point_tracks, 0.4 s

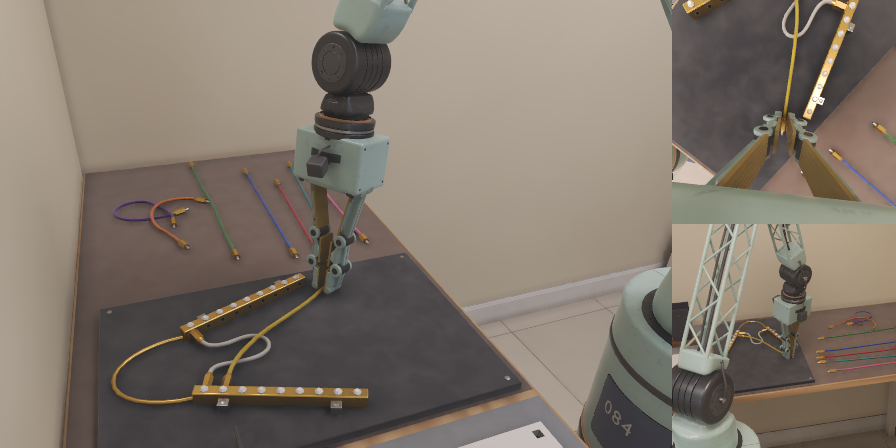R -14 85 901, -11 92 37, -81 -30 51, 11. Base. Camera 547, 2 -87 -48
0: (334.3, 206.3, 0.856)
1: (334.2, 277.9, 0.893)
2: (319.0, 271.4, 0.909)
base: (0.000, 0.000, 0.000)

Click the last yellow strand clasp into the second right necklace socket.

0: (328.8, 189.9, 0.836)
1: (327.6, 262.4, 0.877)
2: (316.3, 259.1, 0.884)
